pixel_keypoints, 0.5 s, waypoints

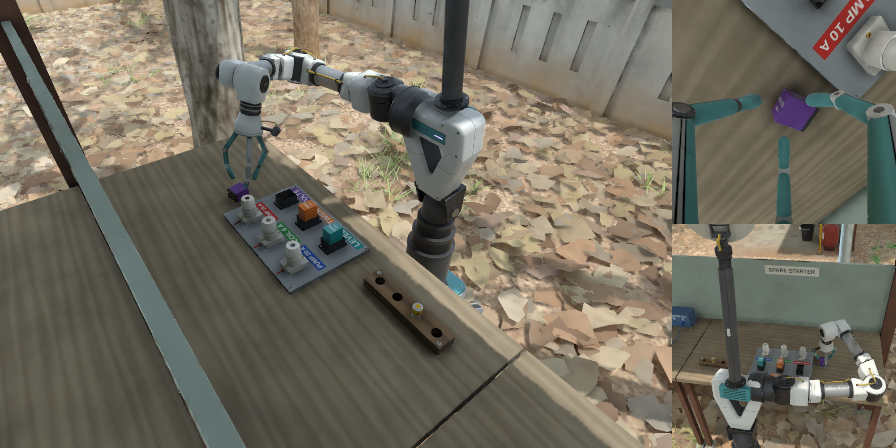R -277 -137 1259, -19 85 49, -67 25 -69, 60, tips 0 -36 199, 32 18 200, -31 18 200. Base. Camera 775, 1 -76 -65

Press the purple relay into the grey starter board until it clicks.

R410389512417441509398447515t500500500i501499500m500499500 B500499500
